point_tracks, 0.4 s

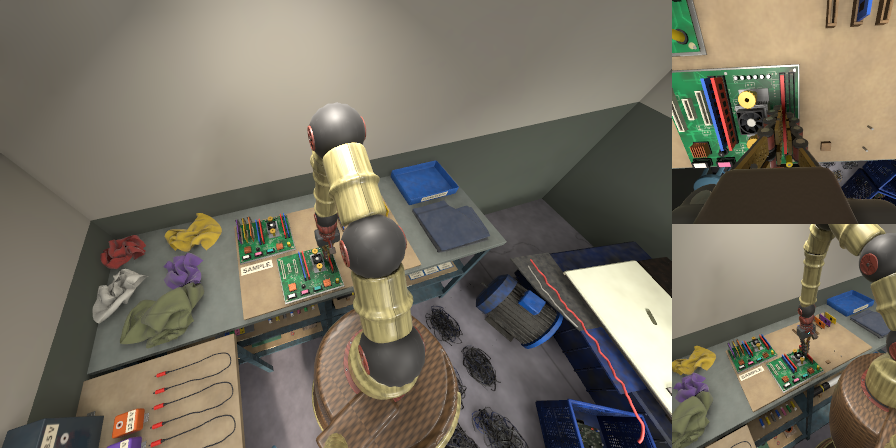R -34 134 1096, 0 59 81, 95 -24 18, 4. Base. Camera 1045, 0 -59 -81
0: (326.5, 238.9, 0.999)
1: (324.7, 254.2, 1.094)
2: (329.8, 252.7, 1.098)
base: (0.000, 0.000, 0.000)

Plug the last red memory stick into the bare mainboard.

0: (326.8, 240.5, 1.010)
1: (325.2, 255.4, 1.105)
2: (329.5, 254.3, 1.109)
